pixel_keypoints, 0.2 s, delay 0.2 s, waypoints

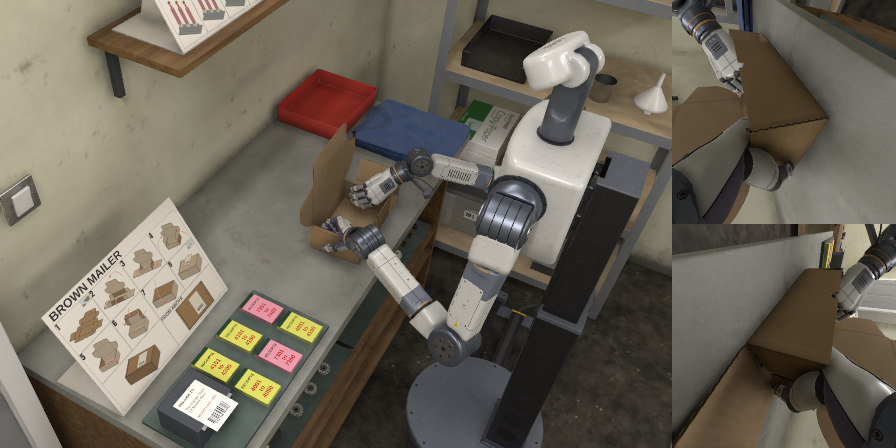R 68 -76 1987, -67 13 73, -50 64 -58, 0, tips 14 41 123, 22 55 124, 4 55 125, -12 53 121, -27 55 109. L -26 59 1834, -74 34 58, -30 60 -74, 6, tips 15 -38 123, 20 -58 124, 4 -59 124, -13 -59 122, -27 -59 109. Base. Camera 1346, 5 -72 -69

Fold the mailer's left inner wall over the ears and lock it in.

R558456498531462499527471496t501515494i499489495m500498499r500498499l499500500 L530514499495538500497533497t501488495i500506498m500503499r501504499l500500500 B500501500
